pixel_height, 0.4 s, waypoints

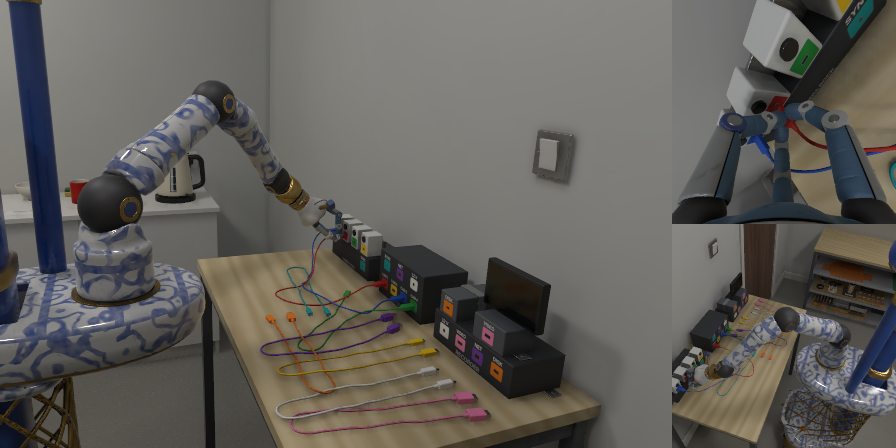R 22 457 1509, 69 67 28, -62 74 -25, 4, tips 0 -5 141, 13 2 144, -12 3 144. Base. Camera 547, 1 27 96, 100 -4 0

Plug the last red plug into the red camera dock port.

R332233091500499499496t500501500i485497493m514496493 B500500500
